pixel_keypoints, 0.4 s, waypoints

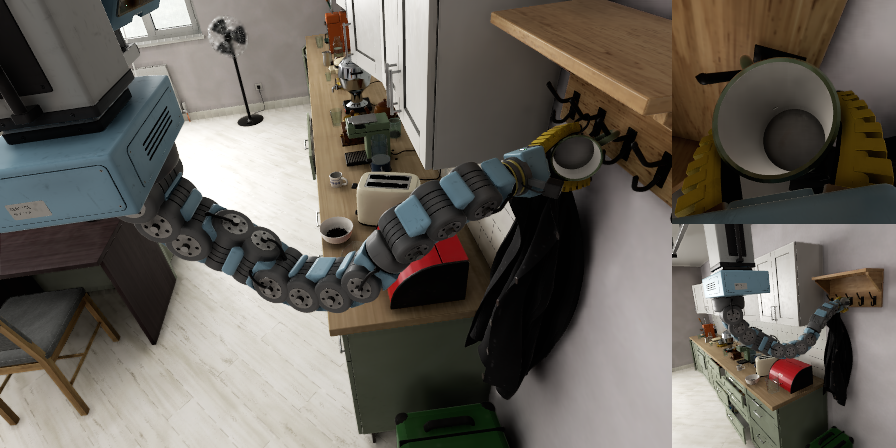R 440 -127 746, 93 -32 17, 29 94 18, 74. Base. Camera 2041, -11 -78 -62

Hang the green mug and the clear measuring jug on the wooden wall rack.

R685423500735351498747436502 B500500500
